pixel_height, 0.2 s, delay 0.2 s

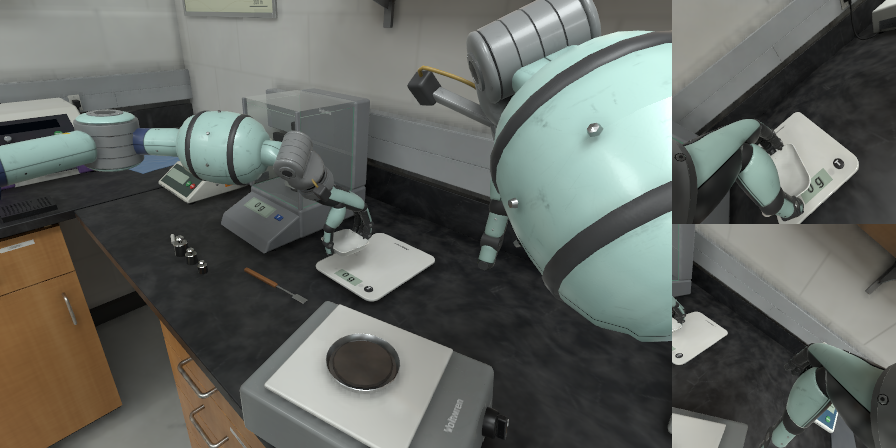R 196 212 375, 0 100 0, 72 0 69, 96, tips 15 -12 123, 21 106 124, 4 106 125, -13 107 122. L 27 401 679, 0 100 1, -81 1 -58, 65, tips 15 -7 124, 21 -89 125, 4 -87 126, -13 -88 122. Camera 488, 1 47 88, 100 -1 0

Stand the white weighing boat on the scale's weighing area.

R513238275500500500500 L378240071501506500486t500493500i500504500m500501500r500502500
